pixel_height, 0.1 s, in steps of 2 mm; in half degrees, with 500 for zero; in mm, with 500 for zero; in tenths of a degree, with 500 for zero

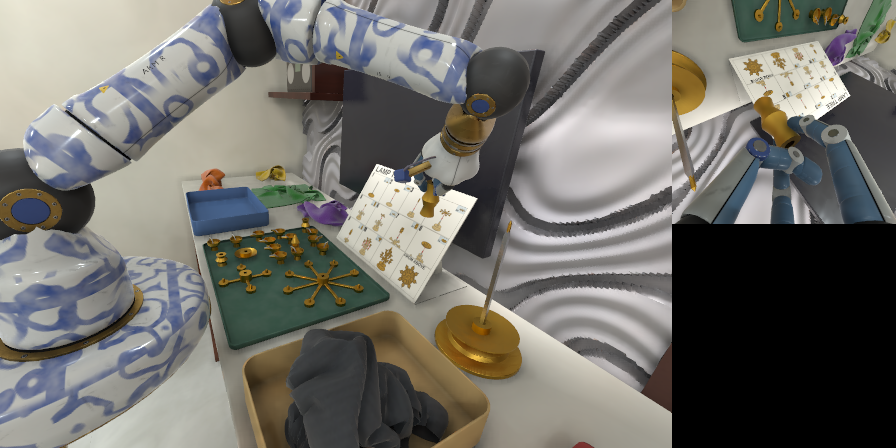R 192 154 557, 6 69 72, 6 -72 69, 21, tips 0 28 103, 13 5 147, -13 3 146. Base. Camera 1255, 1 39 92, 100 -4 0

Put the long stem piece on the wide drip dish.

R466183560501516499485t500500499i485498493m515499493 B500500500
